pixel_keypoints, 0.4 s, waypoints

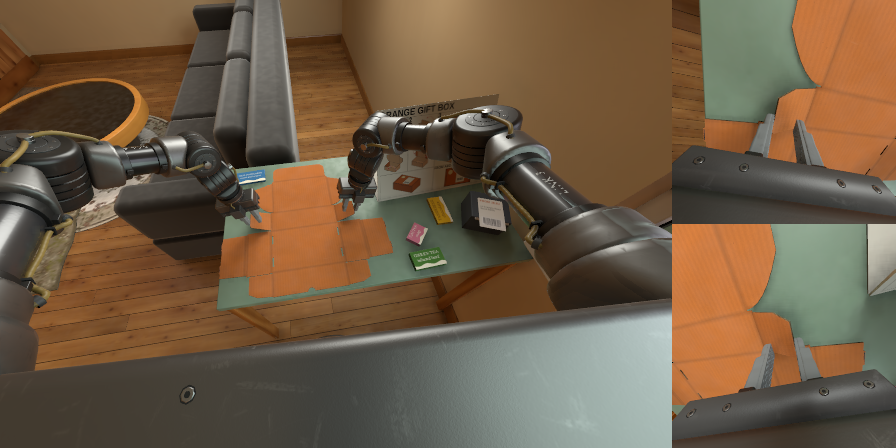R 48 -57 808, -15 54 82, 98 -5 21, 30. L -269 -14 781, 15 50 85, 97 -22 -5, 28. Base. Head -6 58. Camera 705, 0 -53 -85

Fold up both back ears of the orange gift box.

R517430471498467465509469470 L399451473430480470420486477 B500500500
